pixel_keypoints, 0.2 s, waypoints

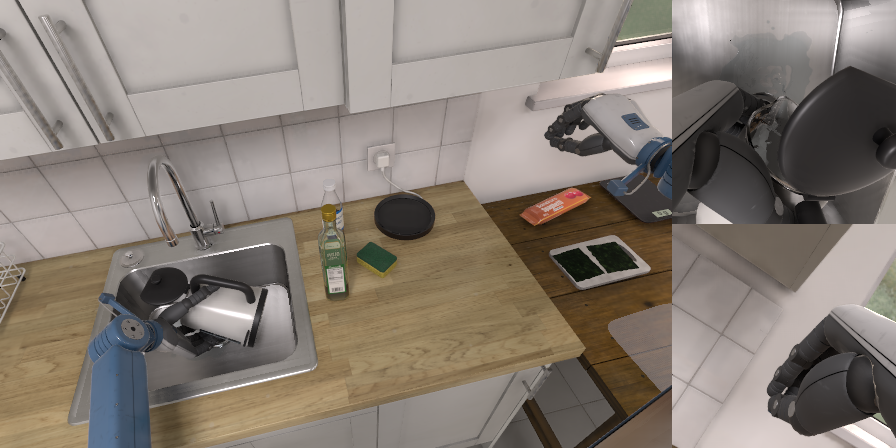R 492 -195 861, -20 1 98, -22 -97 -4, 0, tips 21 58 176, 30 74 178, 6 72 177, -18 74 173, -39 77 155. L -329 207 1009, 56 -42 71, 23 -75 -63, 119, tips 16 -2 178, 30 -139 178, 6 -144 178, -17 -145 172, -40 -136 151. Camera 805, -7 -71 -70

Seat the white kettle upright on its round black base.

R765347499t500502499i500498499r500501500l500501500 L334659498374593502374637493t506465501i499521503m499516501r500507501l500500500
